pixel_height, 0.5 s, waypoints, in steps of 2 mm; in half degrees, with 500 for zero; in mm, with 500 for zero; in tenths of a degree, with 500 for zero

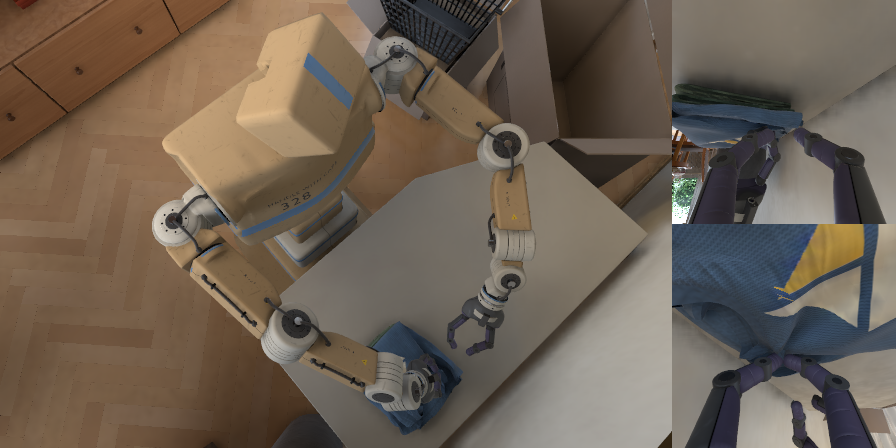R 226 1152 -46, 48 87 13, -27 0 96, 0, tips 0 -9 144, 0 7 144. L 289 1122 13, -28 71 -65, 92 0 -39, 22, tips 0 19 146, 0 -19 147. Base. Camera 1941, -1 96 28, 100 2 0

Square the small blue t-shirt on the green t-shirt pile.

R434372405501500494501t500518491i500475486 L462346410500500500499t500499499i500500500 B500500500
